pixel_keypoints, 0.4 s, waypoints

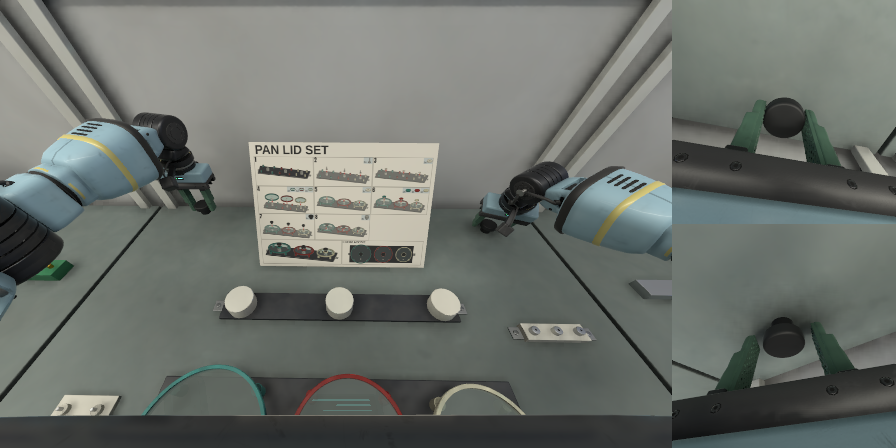R 445 3 653, 12 42 90, -93 -26 25, 58. L -370 -51 624, 0 70 72, -100 -1 1, 40. Base. Head 0 46. Camera 495, 0 -70 -72

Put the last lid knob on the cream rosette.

R677463485665500489639491486 L346415499358471499376471500
